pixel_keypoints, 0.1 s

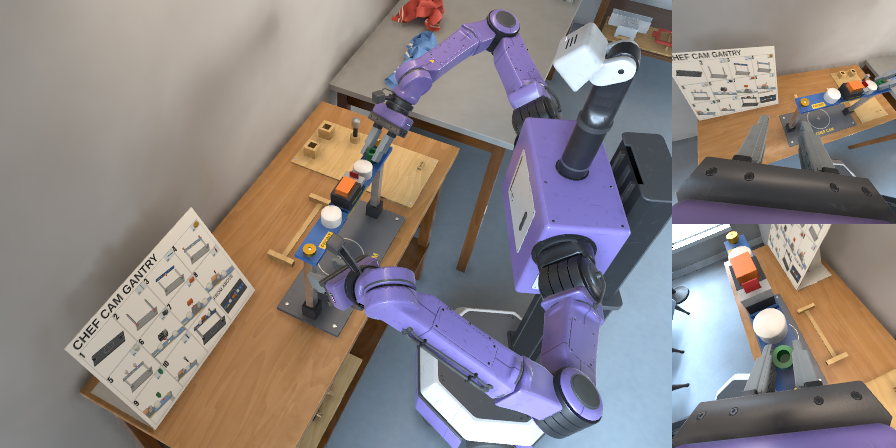R 90 -177 1444, -48 85 23, -73 -53 42, 26. L -17 90 1038, -47 -7 88, 80 -46 39, 42. Camera 1269, 1 -63 -78

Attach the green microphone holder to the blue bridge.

R558332501537398505532392498 L523588500
